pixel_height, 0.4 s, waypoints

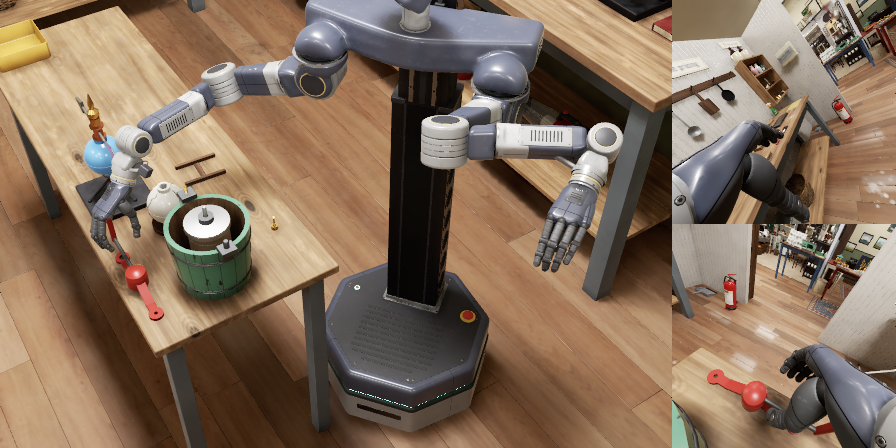R -544 1476 1442, 20 94 -26, -80 0 -60, 55, tips 15 12 125, 21 81 125, 4 82 125, -12 82 122, -27 84 109. L 373 1205 1121, -24 88 -40, 44 47 76, 96, tips 15 12 123, 21 -106 124, 4 -106 125, -13 -107 122, -28 -104 102. Base. Camera 1606, -2 71 71, 100 2 0

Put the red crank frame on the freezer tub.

R126253080495511497501t500501500i500499500m500499500r500499500l500500500 L548253401500500500500 B500500500
